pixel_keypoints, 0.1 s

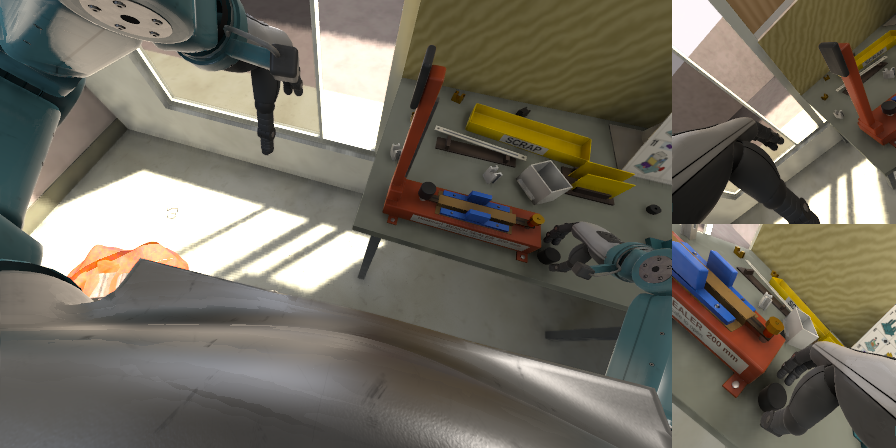R 487 65 561, 0 43 90, 31 -86 41, 50, tips 15 14 125, 24 79 126, 6 79 126. L -77 -155 355, 0 43 90, -24 88 -42, 96, tips 15 12 123, 21 -106 124, 4 -106 125. Base. Camera 1361, 0 -43 -90

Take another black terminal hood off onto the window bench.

R788493420730553437727511436t500500500i500500500m500500500 L421185501
